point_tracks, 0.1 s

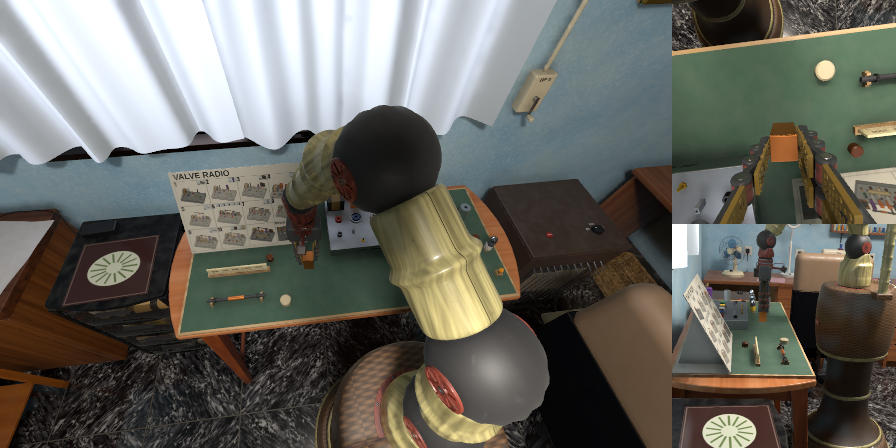R -88 98 922, -1 58 81, -100 3 -3, 31. Base. Camera 959, 0 -58 -82
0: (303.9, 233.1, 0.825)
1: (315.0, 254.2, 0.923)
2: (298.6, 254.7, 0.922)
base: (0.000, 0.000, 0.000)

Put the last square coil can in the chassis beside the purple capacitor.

0: (317.2, 217.9, 0.844)
1: (325.5, 239.9, 0.942)
2: (312.2, 240.4, 0.941)
